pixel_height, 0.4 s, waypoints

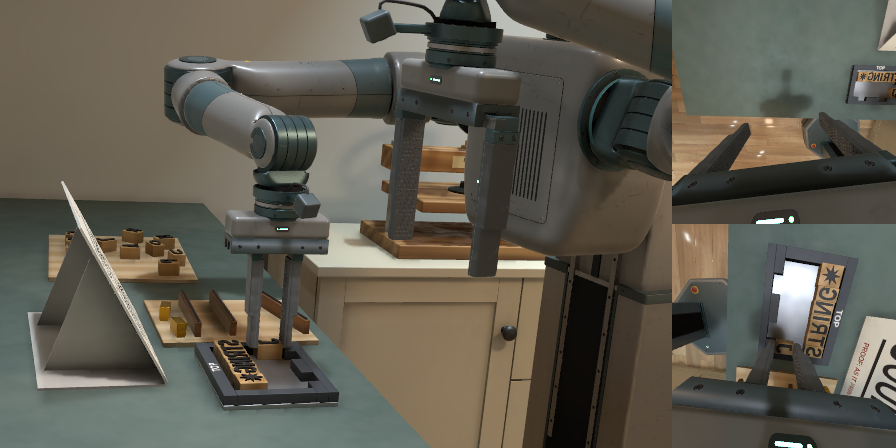R -51 432 1327, 0 100 0, -95 0 -31, 33. L 115 206 954, 0 100 0, -47 0 88, 128. Base. Camera 467, 2 20 98, 100 -9 0

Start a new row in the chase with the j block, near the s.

R268336034500500501510 L439243261 B500500500
